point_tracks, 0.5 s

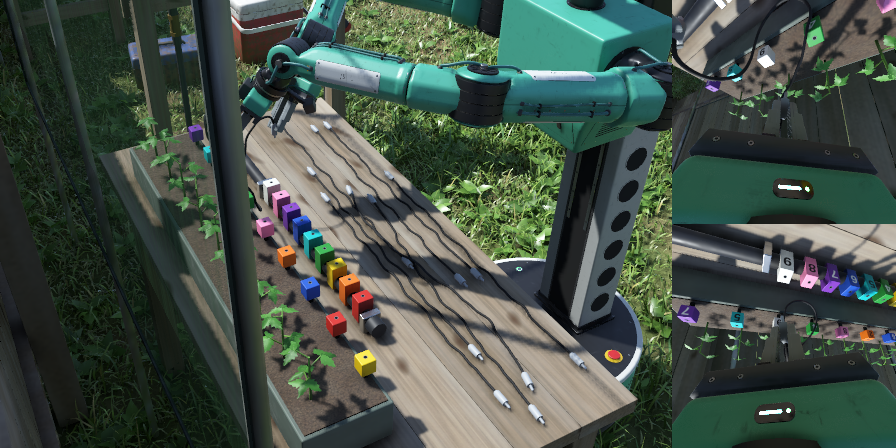R -134 -223 1785, -43 89 17, 78 46 -44, 11. L -208 -193 1650, -57 61 55, -20 54 -82, 11. Base. Camera 1123, -1 -79 -61
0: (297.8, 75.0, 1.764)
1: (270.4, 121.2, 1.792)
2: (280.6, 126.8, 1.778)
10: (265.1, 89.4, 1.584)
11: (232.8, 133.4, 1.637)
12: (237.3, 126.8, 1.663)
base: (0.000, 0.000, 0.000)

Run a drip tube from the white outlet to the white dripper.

0: (299.6, 114.9, 1.825)
1: (271.0, 158.6, 1.836)
2: (276.7, 161.9, 1.825)
10: (263.7, 117.5, 1.666)
11: (227.1, 152.0, 1.719)
12: (229.1, 147.0, 1.735)
